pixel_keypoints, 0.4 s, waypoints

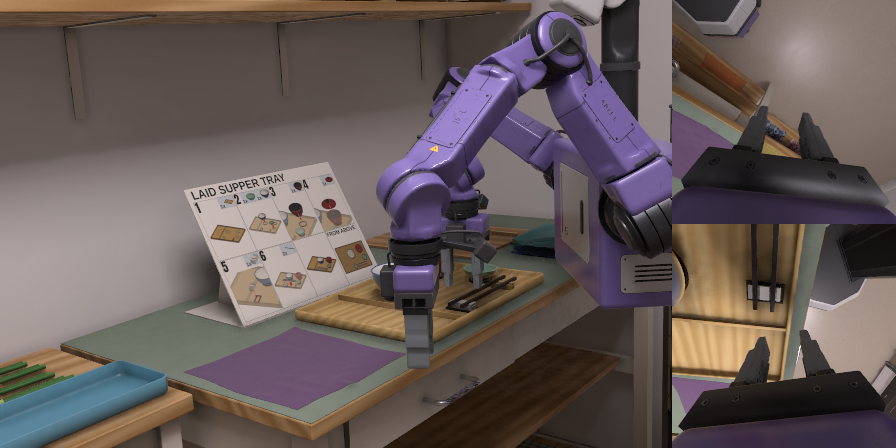R 236 104 1520, 7 98 21, 92 2 -39, 44. L 111 167 1076, 7 98 20, -20 21 -96, 44. Base. Camera 1304, -7 -98 -20

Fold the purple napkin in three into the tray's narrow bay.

R568524426557621433587629422 L545560531534698539563676524 B500500500
